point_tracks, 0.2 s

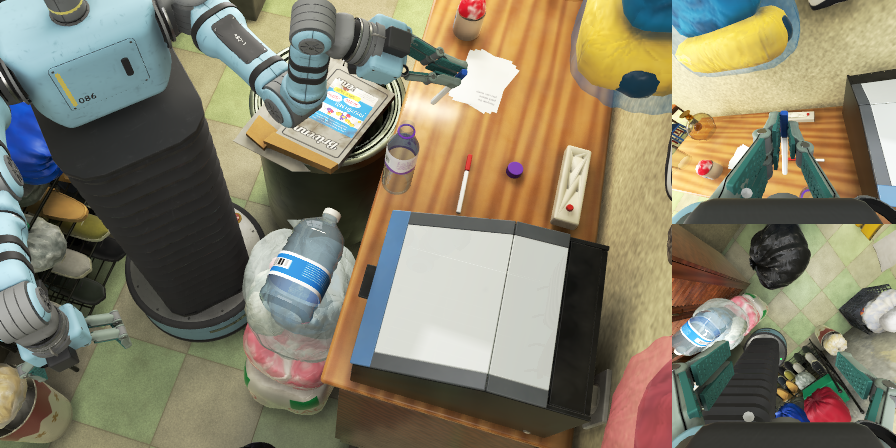R -397 207 970, -1 43 90, -88 43 -22, 120. L 173 -230 942, 89 18 42, -13 98 -16, 9. Camera 1100, 1 -43 -90
0: (52.5, 334.5, 0.861)
1: (125.3, 333.6, 0.985)
2: (39.6, 375.9, 0.955)
10: (381.0, 49.4, 0.892)
11: (447.4, 82.0, 0.940)
12: (449.3, 64.1, 0.945)

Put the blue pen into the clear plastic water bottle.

0: (52.6, 334.4, 0.861)
1: (125.5, 333.5, 0.985)
2: (39.8, 375.9, 0.955)
10: (367.1, 54.6, 0.885)
11: (435.9, 76.0, 0.936)
12: (434.2, 64.5, 0.943)
